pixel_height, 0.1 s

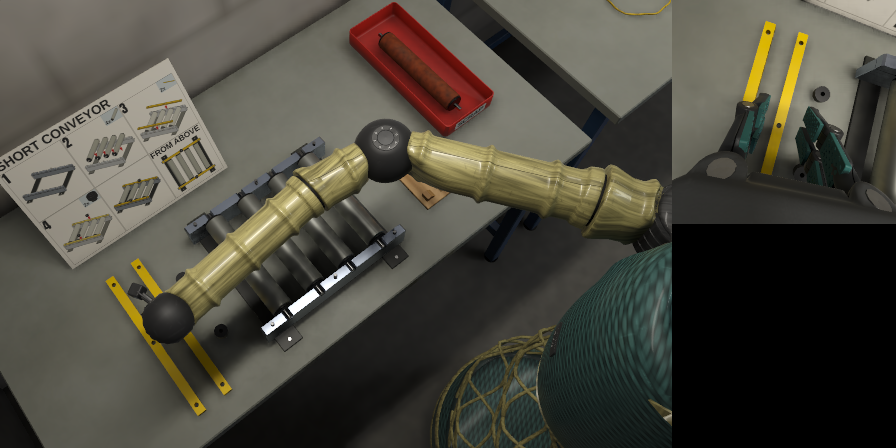R -353 1281 383, -27 91 33, 78 1 62, 46. Base. Camera 1371, -1 91 41, 100 1 0

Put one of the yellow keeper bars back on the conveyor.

R167311082500500500490 B500500500
